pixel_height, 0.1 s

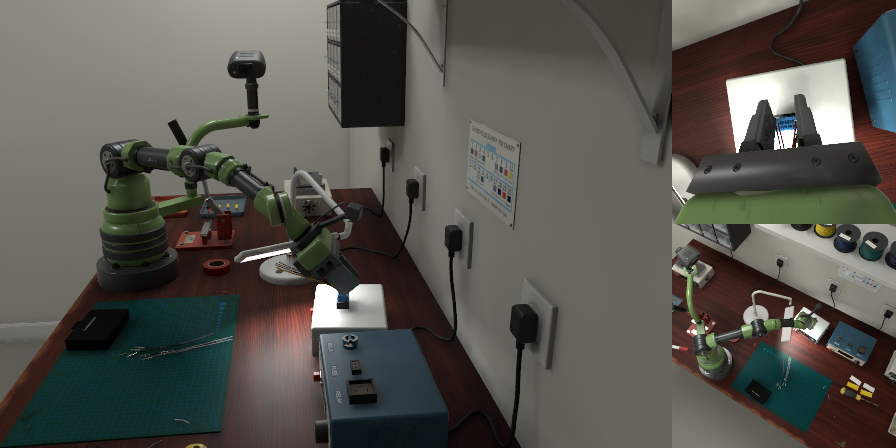R 14 434 969, 66 75 -2, -2 0 -100, 26. Camera 543, 0 32 95, 100 2 0

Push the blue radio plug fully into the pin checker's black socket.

R346285098500500500500
